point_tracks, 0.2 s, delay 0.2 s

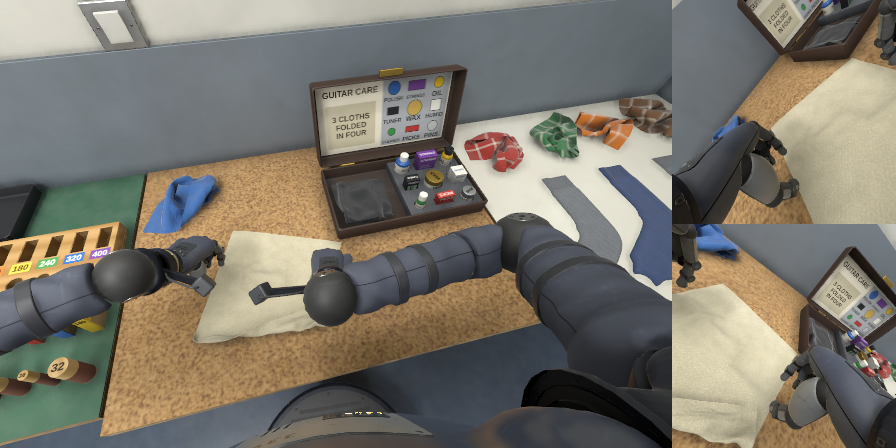R -26 126 614, 0 58 82, -3 -82 58, 20, tips 15 23 124, 15 71 126, 7 44 74, -10 40 66, -21 39 59. L -258 104 629, 0 58 82, -21 80 -57, 24, tips 15 -20 124, 15 -74 125, 7 -44 74, -10 -41 66, -21 -39 59. Base. Head -8 55. Camera 626, 0 -58 -82
0: (320.5, 255.2, 0.516)
1: (322.7, 292.3, 0.603)
2: (322.7, 274.6, 0.626)
3: (0.015, 0.023, 0.124)
4: (0.015, 0.071, 0.126)
5: (0.007, 0.044, 0.074)
6: (-0.010, 0.040, 0.066)
7: (-0.021, 0.039, 0.059)
10: (191.4, 242.3, 0.531)
11: (209.2, 281.3, 0.616)
12: (218.3, 262.8, 0.641)
13: (0.015, -0.020, 0.124)
14: (0.015, -0.074, 0.125)
15: (0.007, -0.044, 0.074)
16: (-0.010, -0.041, 0.066)
17: (-0.021, -0.039, 0.059)
base: (0.000, 0.000, 0.000)
head: (-0.140, 0.958)

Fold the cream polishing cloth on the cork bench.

0: (324.1, 266.5, 0.541)
1: (324.9, 300.6, 0.627)
2: (326.4, 283.3, 0.650)
5: (0.007, 0.044, 0.073)
7: (-0.021, 0.040, 0.059)
10: (197.4, 251.0, 0.557)
11: (214.0, 287.1, 0.643)
12: (222.0, 269.0, 0.668)
15: (0.007, -0.044, 0.073)
17: (-0.021, -0.039, 0.058)
head: (-0.143, 0.957)
